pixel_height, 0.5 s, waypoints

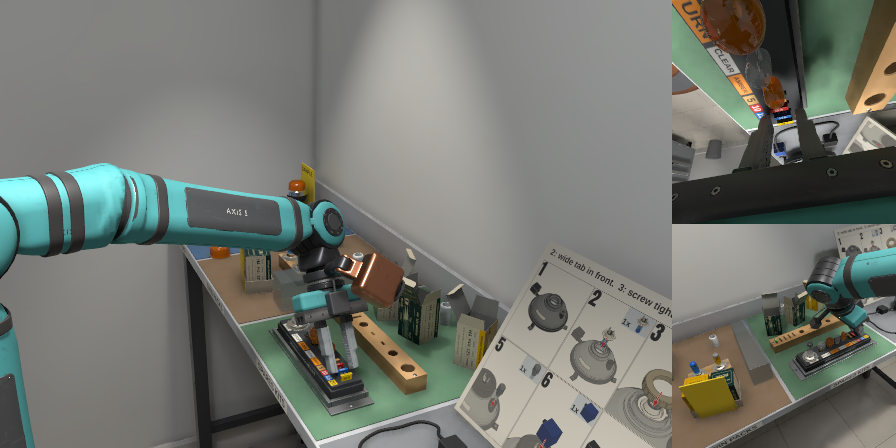R 20 583 888, 22 85 -48, 90 1 43, 26. Camera 636, 1 36 93, 100 -2 0

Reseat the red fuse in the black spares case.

R342355070504500501501
